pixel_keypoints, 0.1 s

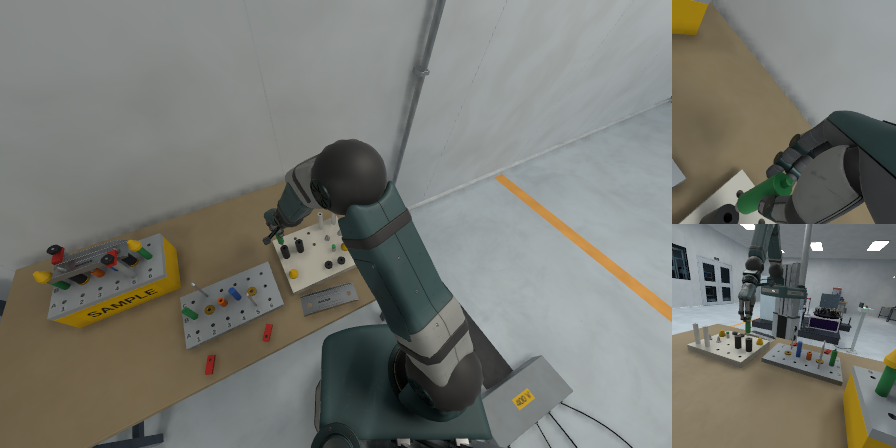R -204 29 864, 0 59 81, -64 -62 45, 14, tips 16 30 124, 24 60 126, 6 58 125. Base. Head 0 54. Camera 898, 0 -59 -81

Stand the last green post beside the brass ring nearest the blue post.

R425499475436532482432526474t501516495i498492497m500493497 B500500500
